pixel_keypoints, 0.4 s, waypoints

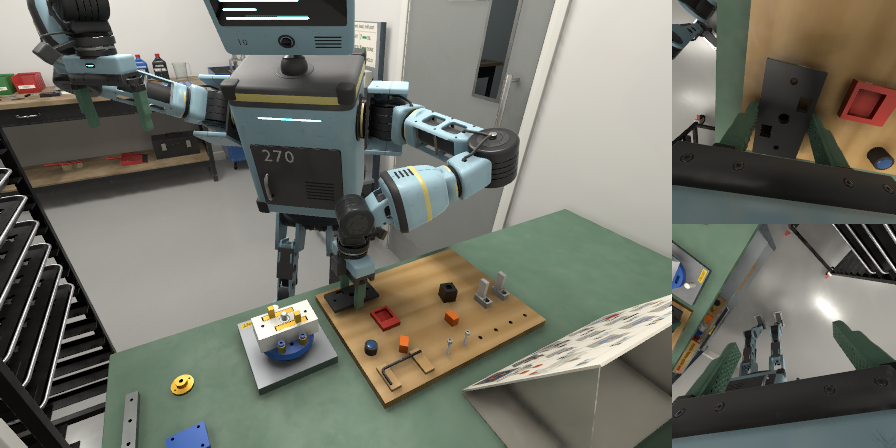R -427 -200 692, 0 85 53, -98 -10 17, 110. L 36 160 812, 0 85 53, 45 47 -76, 58. Base. Camera 603, 0 -85 -53

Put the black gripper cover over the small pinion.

R263248500 L516524480522602486508576477
